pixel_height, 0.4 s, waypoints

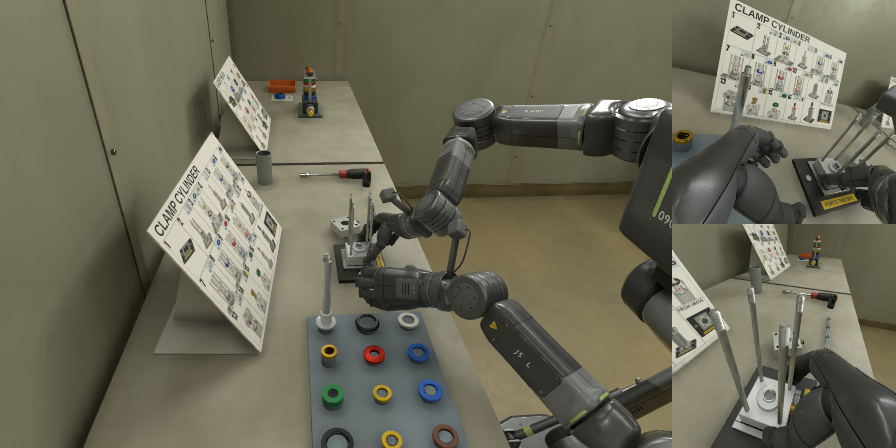R 81 582 826, -55 84 -5, -8 0 100, 52, tips 15 10 125, 24 76 125, 6 77 125, -10 43 56, -22 42 51. L 109 531 674, -7 53 84, 100 0 8, 60, tips 15 -9 125, 21 -84 125, 4 -85 125, -12 -85 122, -27 -87 109. Base. Camera 614, 1 53 85, 100 -2 0

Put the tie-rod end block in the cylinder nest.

R364250028500500499486t503539491i498479495m499482495r500500500l501499501 L384273082500500500499t500500500i500501500m500500500r500500500 B500500500
